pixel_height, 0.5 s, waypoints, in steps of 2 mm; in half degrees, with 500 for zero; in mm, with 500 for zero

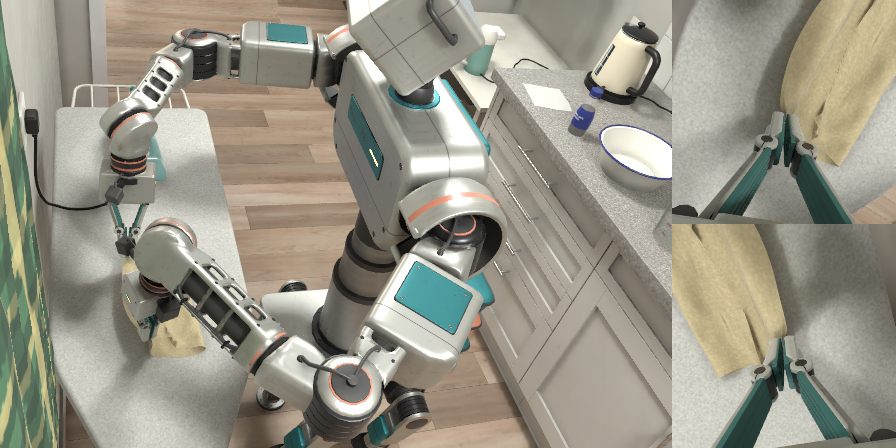R -218 1013 958, 3 98 -21, -99 0 -15, 2. L -141 1013 766, -13 98 17, 80 0 60, 2. Camera 1952, 13 67 73, 98 -19 0

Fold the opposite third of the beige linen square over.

R159242470500481499501 L184322470500519500501
